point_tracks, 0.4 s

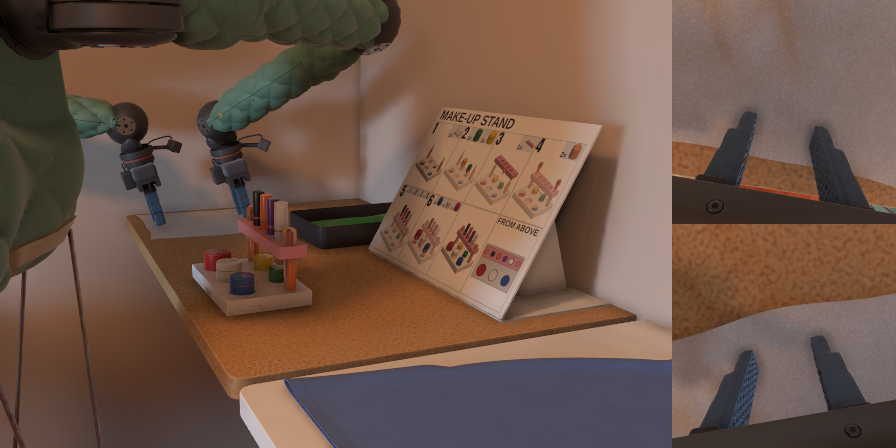R -206 -30 1665, 24 93 30, 36 20 -91, 44. L -383 -15 1600, 24 92 30, 36 20 -91, 44. Base. Camera 354, 0 -98 -22
0: (228.1, 158.7, 1.629)
1: (239.5, 207.2, 1.694)
2: (246.6, 212.4, 1.636)
10: (139.3, 163.0, 1.564)
11: (159.2, 218.8, 1.570)
12: (155.0, 213.0, 1.629)
base: (0.000, 0.000, 0.000)

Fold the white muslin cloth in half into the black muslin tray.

0: (228.0, 161.9, 1.631)
1: (239.3, 210.1, 1.696)
2: (246.5, 215.5, 1.638)
10: (139.2, 166.2, 1.565)
11: (159.1, 222.0, 1.572)
12: (154.9, 216.1, 1.630)
